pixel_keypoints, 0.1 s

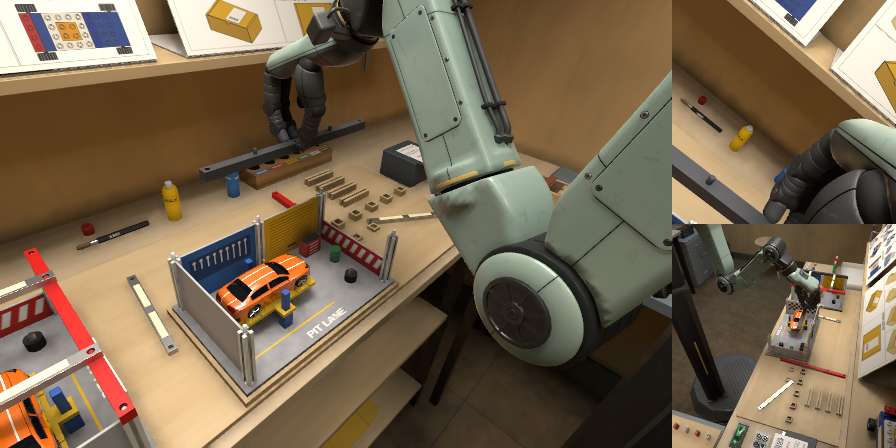R -60 -130 558, -9 79 61, -73 -47 49, 9, tips 19 42 148, 31 70 149, 8 69 150, -14 51 68. Base. Camera 1292, 8 -82 -57

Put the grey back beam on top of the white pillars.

R430226465436364473427357466t502517494i499493497m500492496r500500500 B500500500
